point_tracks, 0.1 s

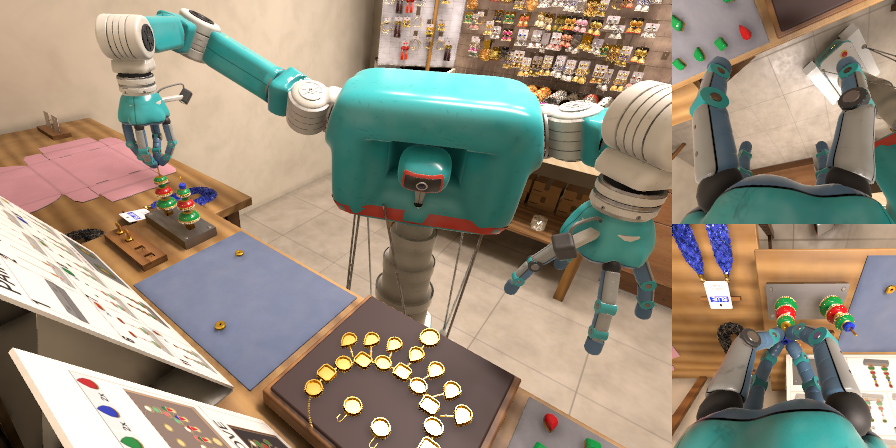R -351 -125 733, -3 85 52, 9 52 -85, 8, tips 0 -9 123, 12 0 123, 0 12 123, -10 0 123. L 291 90 460, -3 85 53, -97 -16 20, 126, tips 0 73 123, 73 0 123, 0 -73 123, -73 0 123. Base. Camera 431, 3 -85 -53
0: (139.1, 94.8, 0.671)
1: (156.2, 155.9, 0.745)
2: (151.7, 161.3, 0.722)
3: (0.000, -0.009, 0.123)
4: (0.012, 0.000, 0.123)
5: (0.000, 0.012, 0.123)
6: (-0.010, 0.000, 0.123)
10: (616.8, 212.1, 0.396)
11: (511.0, 285.5, 0.475)
12: (642.4, 309.4, 0.446)
13: (0.000, 0.073, 0.123)
14: (0.073, 0.000, 0.123)
15: (0.000, -0.073, 0.123)
16: (-0.073, 0.000, 0.123)
base: (0.000, 0.000, 0.000)

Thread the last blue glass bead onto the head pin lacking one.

0: (140.2, 98.5, 0.674)
1: (156.6, 159.7, 0.745)
2: (153.4, 163.6, 0.728)
3: (0.000, -0.002, 0.119)
4: (0.004, 0.001, 0.119)
5: (0.000, 0.004, 0.119)
6: (-0.001, 0.001, 0.119)
10: (616.8, 212.0, 0.396)
11: (511.0, 285.4, 0.475)
12: (642.4, 309.2, 0.446)
